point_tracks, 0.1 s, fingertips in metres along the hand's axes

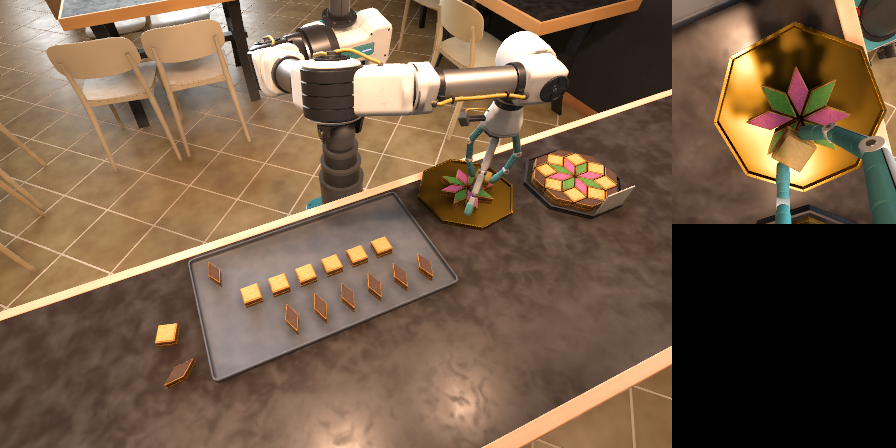R 345 -108 921, 3 64 77, 46 -69 56, 113, tips 0 -138 177, 22 12 202, -23 12 202. Base. Camera 721, -4 -64 -77
0: (495.5, 136.1, 0.829)
1: (473.5, 195.6, 0.884)
2: (487.6, 160.6, 0.959)
3 thumb: (0.000, -0.138, 0.177)
4 index: (0.022, 0.012, 0.202)
5 middle: (-0.023, 0.012, 0.202)
base: (0.000, 0.000, 0.000)

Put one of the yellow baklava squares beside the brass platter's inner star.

0: (510.5, 132.3, 0.861)
1: (493.7, 190.8, 0.913)
2: (497.0, 156.1, 0.992)
3 thumb: (0.000, -0.137, 0.178)
4 index: (0.019, 0.011, 0.201)
5 middle: (-0.021, 0.012, 0.202)
